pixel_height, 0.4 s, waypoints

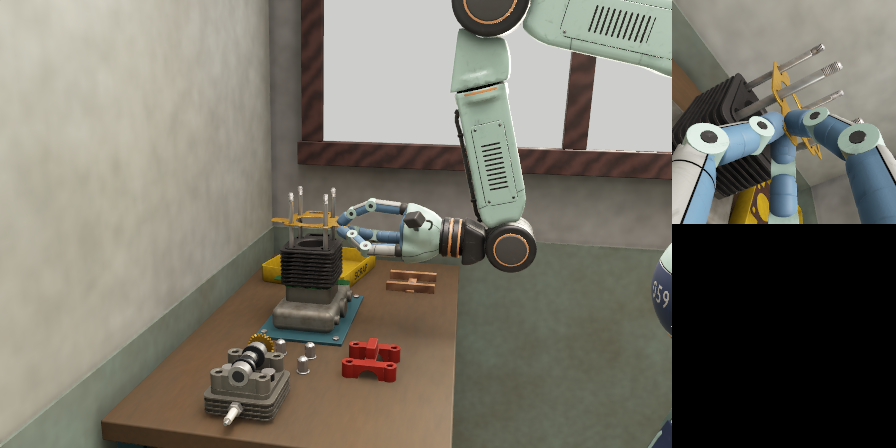R 19 244 937, -97 -2 24, 22 -52 82, 0, tips 0 -7 146, 8 4 147, -6 3 145. Base. Camera 411, 0 25 97, 100 -1 0

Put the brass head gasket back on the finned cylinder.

R344243139500500500501t500511493i482490489m514493490 B500500500
